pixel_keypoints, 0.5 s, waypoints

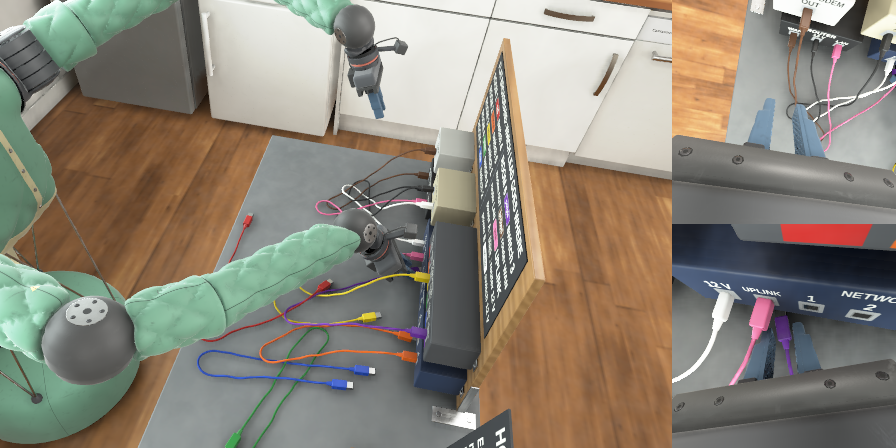R 161 100 1145, 60 42 68, 24 72 -65, 22. L 104 -273 1224, 31 70 64, -17 70 -69, 22. Camera 902, 8 -69 -72

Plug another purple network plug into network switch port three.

R542533502570561495573571507 L529262501541335501543321501
